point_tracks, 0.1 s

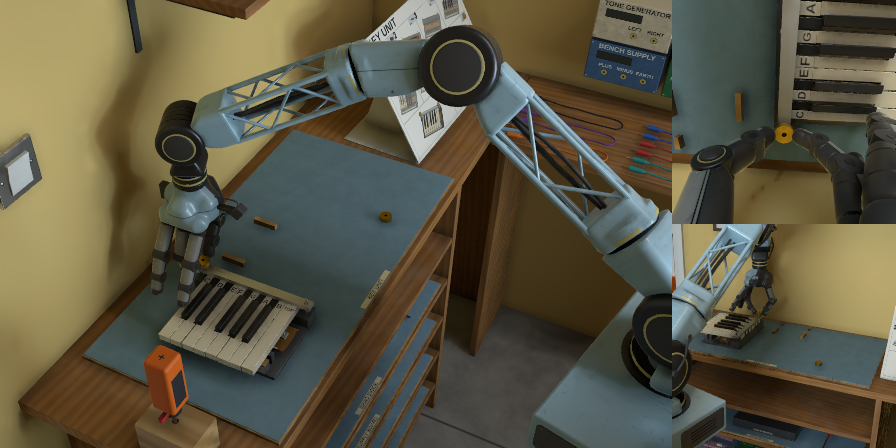R -247 58 1637, 1 74 67, -43 60 -67, 20, tips 0 -23 176, 30 107 171, 0 21 178, -30 98 175. Camera 1223, 0 -75 -67
0: (193.1, 205.1, 1.557)
1: (206.2, 247.8, 1.651)
2: (194.5, 261.5, 1.624)
3: (0.000, -0.023, 0.176)
4: (0.030, 0.107, 0.171)
5: (0.000, 0.021, 0.178)
6: (-0.030, 0.098, 0.175)

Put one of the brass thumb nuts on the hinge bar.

0: (193.6, 205.0, 1.557)
1: (204.7, 250.4, 1.646)
2: (196.3, 258.7, 1.629)
3: (0.000, -0.019, 0.175)
4: (0.030, 0.111, 0.168)
5: (0.000, 0.015, 0.177)
6: (-0.030, 0.104, 0.171)
